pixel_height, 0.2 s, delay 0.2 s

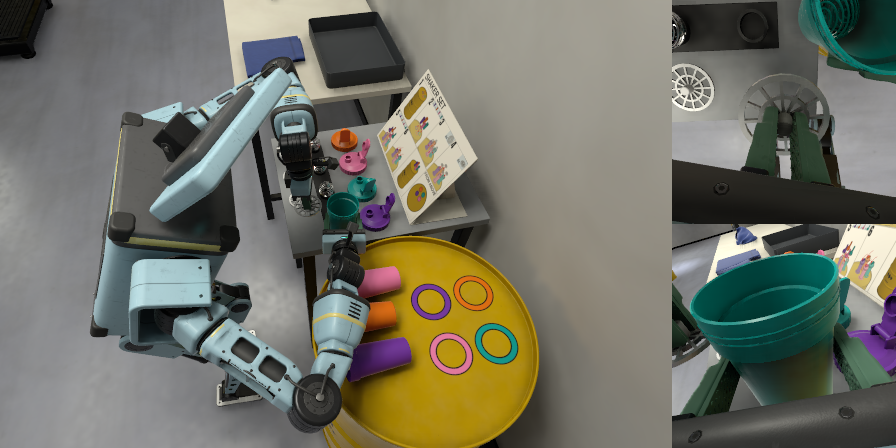R 25 940 719, -2 21 98, 100 0 2, 74. L -74 919 755, 9 100 -1, -5 0 -100, 12. Base. Camera 1078, 1 80 60, 100 -1 0

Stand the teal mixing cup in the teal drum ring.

R342217138500500500490 L332188244499500488488
